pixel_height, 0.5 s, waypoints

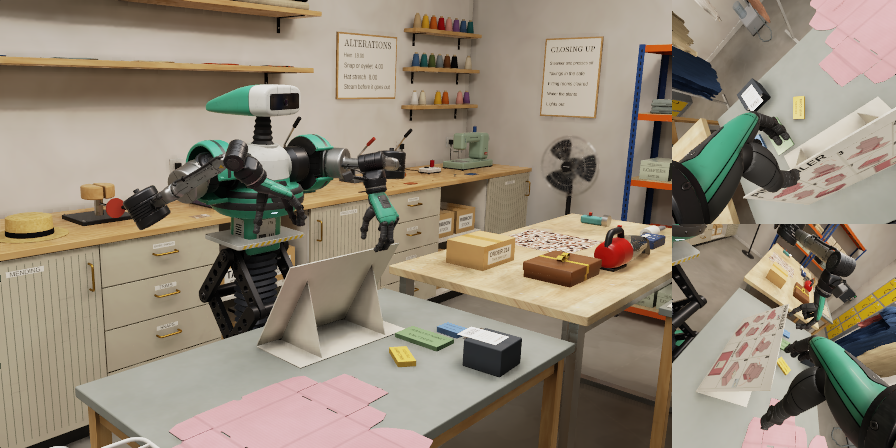R -147 354 1640, 6 100 5, 82 -8 57, 96, tips 15 -12 123, 21 106 124, 4 106 125, -13 107 122, -28 104 102. L 106 428 1788, -26 92 28, -63 -38 67, 47, tips 15 -16 125, 24 -78 125, 6 -78 125, -10 -40 66, -22 -39 59. Base. Camera 726, 0 21 98, 100 -1 0

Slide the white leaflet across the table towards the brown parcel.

R276224373 L352249278500500500486t500492500i500507500m500508500r500500500l500500500 B500500500
